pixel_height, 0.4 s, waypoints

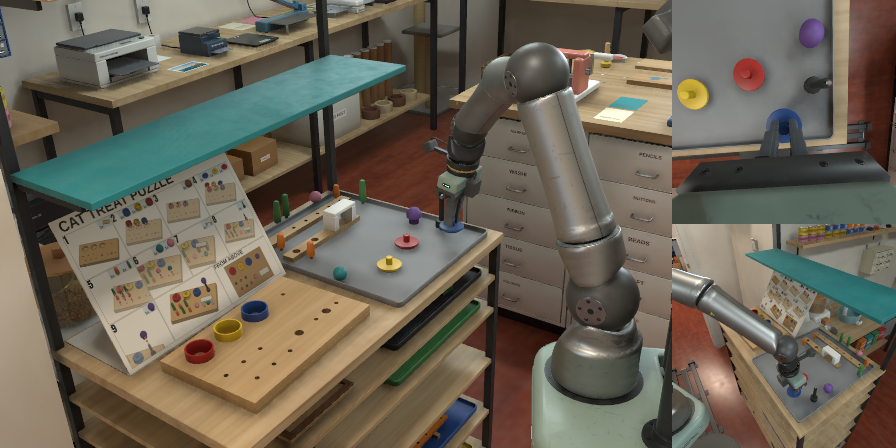R 214 762 1536, -14 98 11, 61 0 79, 13. Base. Camera 832, -2 44 90, 100 5 0

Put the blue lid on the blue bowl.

R399230088500500500487 B500500500
